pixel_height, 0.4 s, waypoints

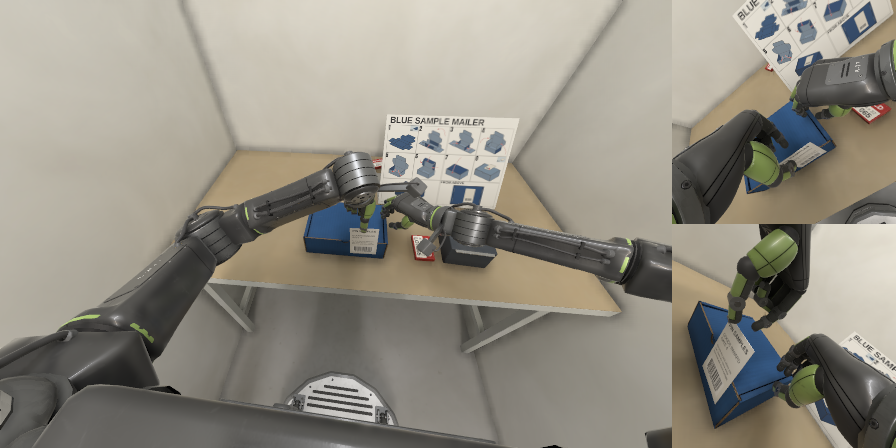R 149 469 425, -28 89 36, -54 -46 71, 16, tips 15 32 124, 21 62 125, 4 62 125, -12 63 122, -28 65 109. L 71 425 376, 5 99 -10, -15 -9 -98, 11, tips 15 -27 123, 16 -63 124, 6 -44 73, -10 -40 65, -21 -39 59. Base. Head 7 49. Camera 583, 0 75 66, 100 0 0

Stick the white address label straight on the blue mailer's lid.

R378213101497496497501t500499501i500500500m500502501r500500500l500500500 L364227137500497499504t500501501i500495501m499500501r500500501l500500501 B500501500 E501500
